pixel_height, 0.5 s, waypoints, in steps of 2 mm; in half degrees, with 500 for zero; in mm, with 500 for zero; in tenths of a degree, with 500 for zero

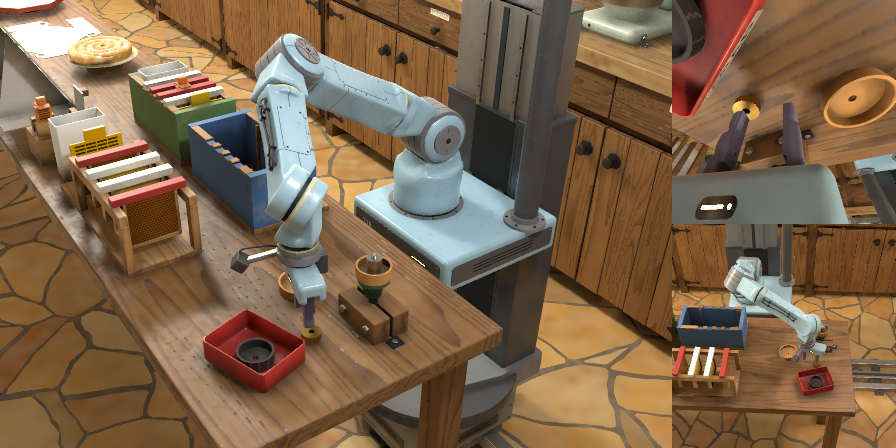R -55 796 1024, 1 100 1, -31 0 95, 42. Base. Camera 1657, 0 53 85, 100 0 0

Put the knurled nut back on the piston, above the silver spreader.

R313319431500493501500 B500500500
